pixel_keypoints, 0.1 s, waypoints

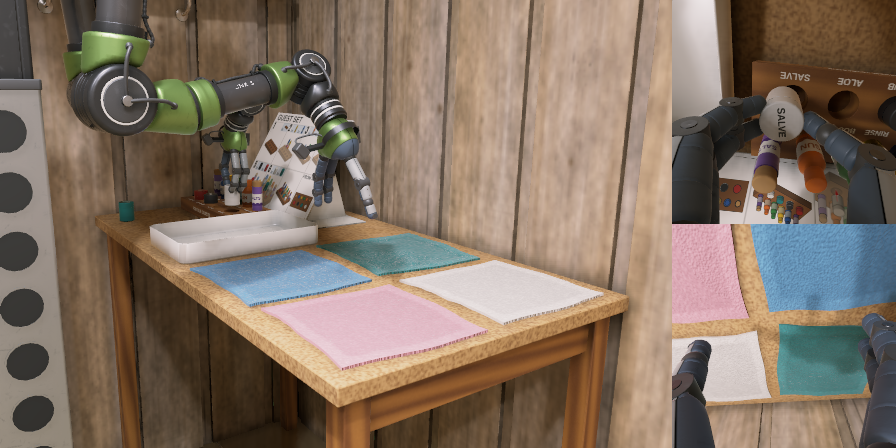R 17 -37 1140, 13 94 32, -58 -19 80, 126, tips 0 -75 146, 12 74 147, -12 74 147. L -262 -97 1592, -6 98 16, -57 -17 81, 29, tips 0 23 145, 12 -23 146, -12 -23 147. Base. Camera 1167, 1 -97 -22

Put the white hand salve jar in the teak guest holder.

R500371500534478500486459500 L396376508391446504398448512t500488496i500509497m500511497 B500500500
